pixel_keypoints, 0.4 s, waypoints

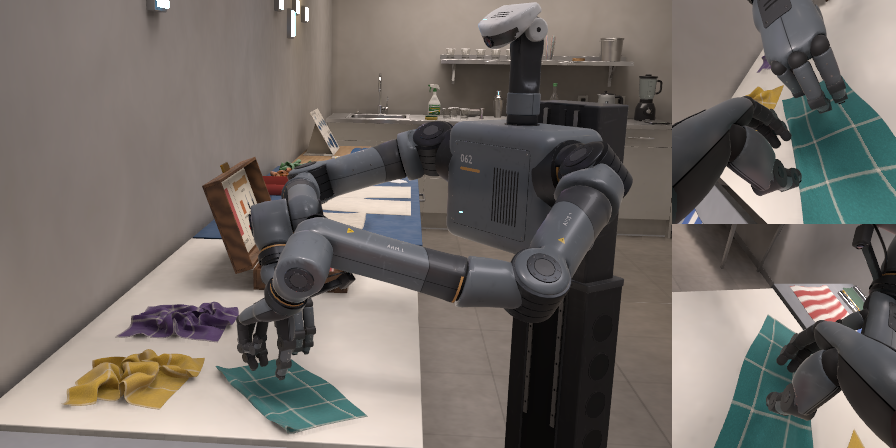R -70 204 1364, -1 98 21, 35 20 -92, 39, tips 17 19 123, 26 74 125, 6 75 124, -13 40 66. L -107 227 1253, -1 97 23, 68 17 -71, 39, tips 16 -19 124, 26 -75 125, 6 -75 125, -13 -40 66. Base. Camera 1415, 1 -98 -21

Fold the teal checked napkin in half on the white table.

R470613479461703479479721479t500500500i500500500m500500500r500500500 L422624528430735527415717528t500500500i500500500m500500500r500500500 B500500500
